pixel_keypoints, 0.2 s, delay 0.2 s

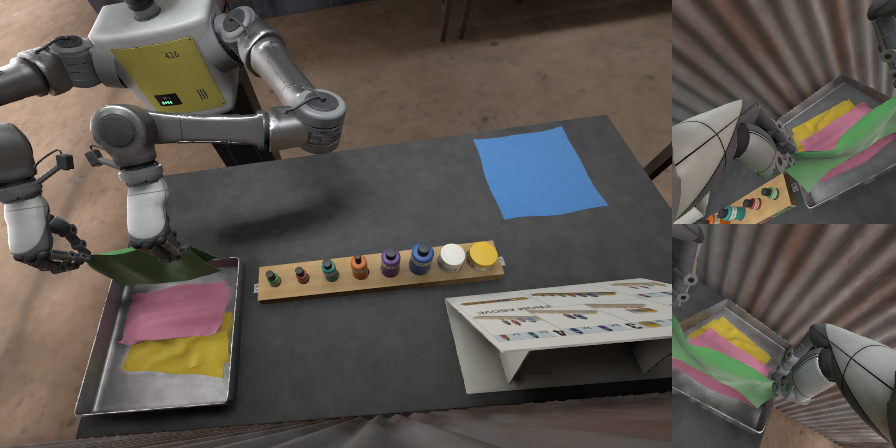R -511 70 658, 12 51 85, 7 85 -52, 0, tips 16 37 134, 25 49 134, 7 52 135, -12 51 132. L -319 47 643, 12 50 85, -7 -85 51, 0, tips 17 -40 134, 25 -55 135, 6 -56 135, -11 -51 131. Base. Camera 759, -12 -49 -86

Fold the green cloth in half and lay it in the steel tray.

Rt502518494i497493497m500496497r500501500 L298486500t501486494i498509496m499505497r500500500 B500500500
